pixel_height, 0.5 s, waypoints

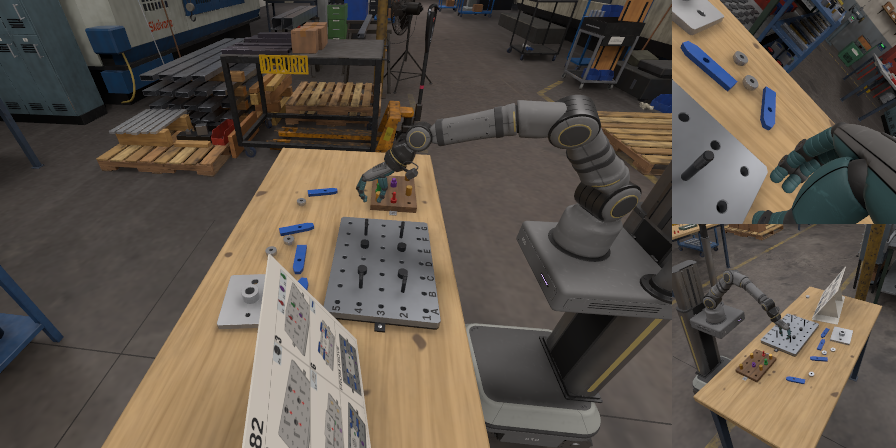R 98 519 787, 0 100 0, -98 0 20, 26, tips 13 21 104, 18 59 105, 3 60 105. Base. Camera 633, -1 61 79, 100 1 0

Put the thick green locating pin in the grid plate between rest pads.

R379178081500511500501t500499500i500501500m500499500 B500500500
